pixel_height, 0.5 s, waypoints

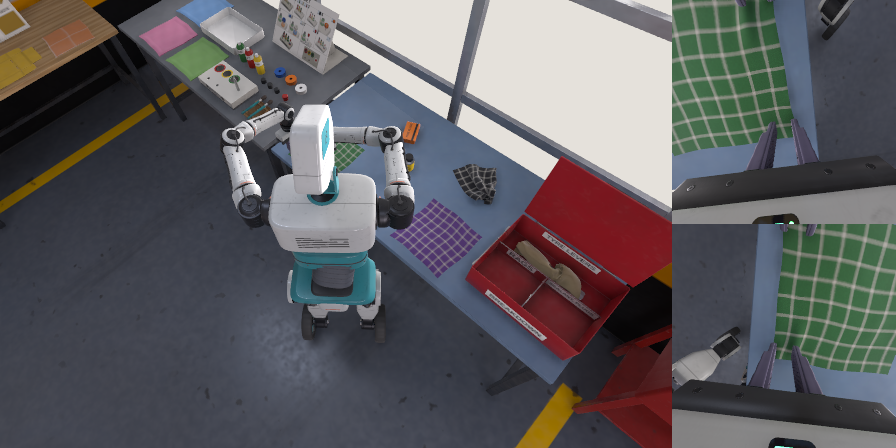R -166 1459 1079, 0 100 0, 72 0 70, 28. L -310 1467 1214, 0 100 0, -72 0 -69, 27. Base. Camera 1489, -7 87 48, 100 8 0

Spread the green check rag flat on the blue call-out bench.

R324174014499501500500 L295152012500500500500 B500500500
